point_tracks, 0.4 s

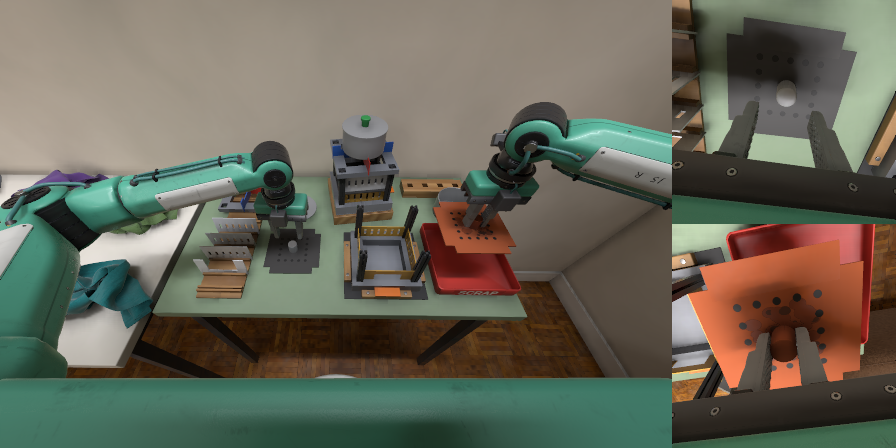R 307 -8 538, 0 64 77, 100 1 -1, 23. L -121 23 625, 0 64 77, 100 4 -3, 48. Base. Head 0 50. Camera 575, 0 -64 -77
0: (503.4, 176.7, 0.445)
1: (464.7, 219.4, 0.538)
2: (484.3, 219.6, 0.538)
10: (279.4, 198.2, 0.533)
11: (300.7, 232.7, 0.624)
12: (274.3, 231.5, 0.626)
base: (0.000, 0.000, 0.000)
head: (-0.001, 0.874)

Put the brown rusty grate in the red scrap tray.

0: (499.8, 206.6, 0.509)
1: (470.6, 240.2, 0.602)
2: (478.8, 240.2, 0.601)
10: (282.2, 204.2, 0.547)
11: (303.0, 236.3, 0.639)
12: (277.1, 236.1, 0.640)
